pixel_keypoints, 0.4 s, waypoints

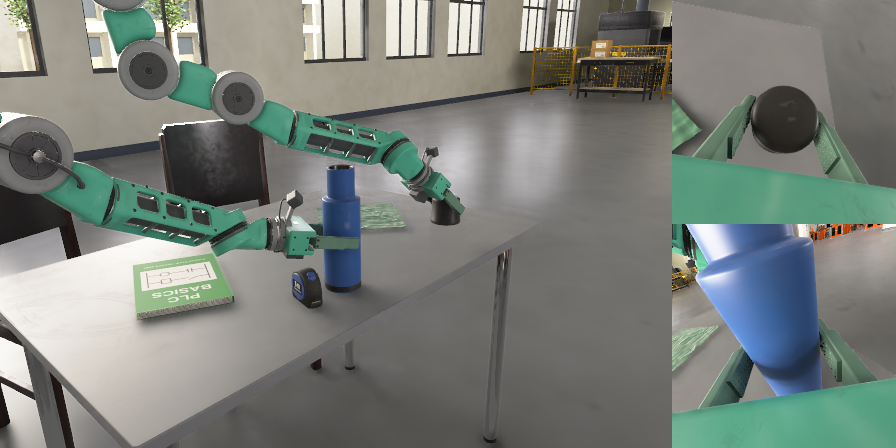R 24 26 1086, 93 4 36, 34 28 -90, 73. L 286 -44 1353, 62 49 61, 58 24 -78, 71. Base. Camera 1202, -2 -95 -31

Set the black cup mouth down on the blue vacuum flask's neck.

R454515500504509494517526505 L555380411597425417574418414 B500500500
